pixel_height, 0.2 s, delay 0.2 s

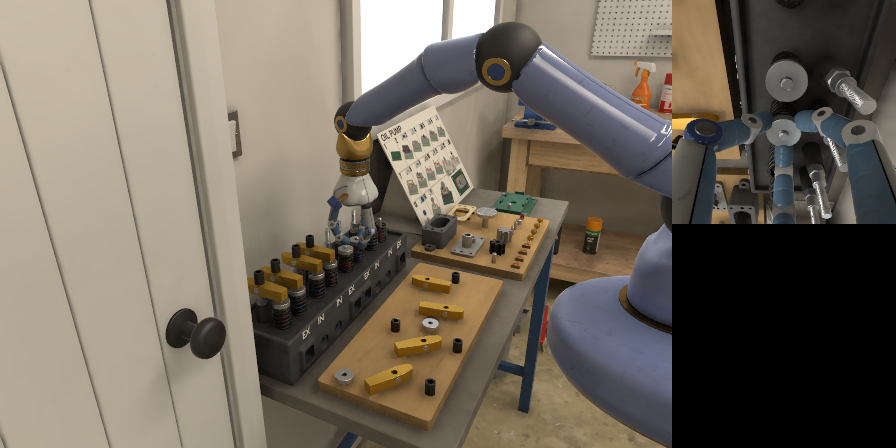R 27 464 978, 0 100 2, -53 -1 85, 23, tips 0 -19 145, 17 10 145, -17 10 145. Base. Camera 594, -1 40 92, 100 3 0

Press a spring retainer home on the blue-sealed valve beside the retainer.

R355238131500500500501t500498501i501501500m499501500 B500500500
